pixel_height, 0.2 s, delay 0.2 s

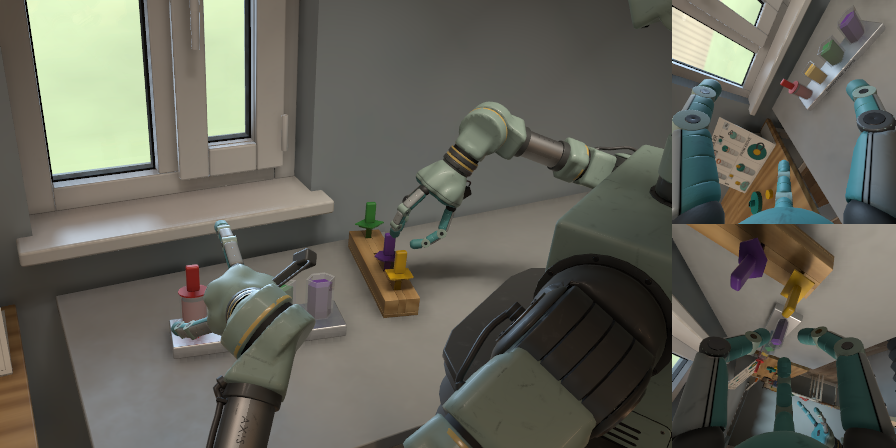R 158 588 1107, -54 83 -13, 23 0 -97, 38, tips 0 -27 146, 23 13 147, -23 14 147. L -113 502 763, -29 37 88, 89 43 11, 142, tips 0 82 147, 71 -41 147, -71 -41 147. Base. Camera 759, 3 46 89, 100 -6 0

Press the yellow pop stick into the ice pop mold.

R408233167500500500499t500499500i500500500m500500500 L228288257500500500500 B500500500
